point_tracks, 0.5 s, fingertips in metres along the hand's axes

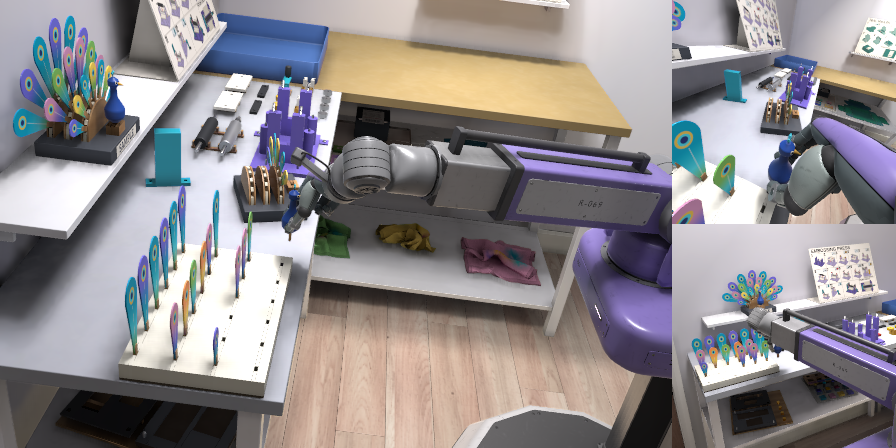R -74 -9 1217, -56 70 45, 6 -51 86, 27, tips 15 24 122, 24 65 123, 6 66 123, -8 28 66, -17 30 57. Base. Camera 698, 11 -85 -51
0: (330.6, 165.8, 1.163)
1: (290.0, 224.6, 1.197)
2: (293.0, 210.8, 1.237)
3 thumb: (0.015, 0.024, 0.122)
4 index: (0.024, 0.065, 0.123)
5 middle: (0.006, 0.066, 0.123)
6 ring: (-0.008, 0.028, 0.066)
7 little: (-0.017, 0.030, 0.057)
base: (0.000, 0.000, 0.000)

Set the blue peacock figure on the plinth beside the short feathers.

0: (344.7, 129.7, 1.269)
1: (308.4, 185.2, 1.301)
2: (307.1, 177.0, 1.329)
3 thumb: (0.016, 0.034, 0.120)
4 index: (0.023, 0.059, 0.122)
5 middle: (0.006, 0.061, 0.121)
6 ring: (-0.008, 0.028, 0.064)
7 little: (-0.017, 0.031, 0.057)
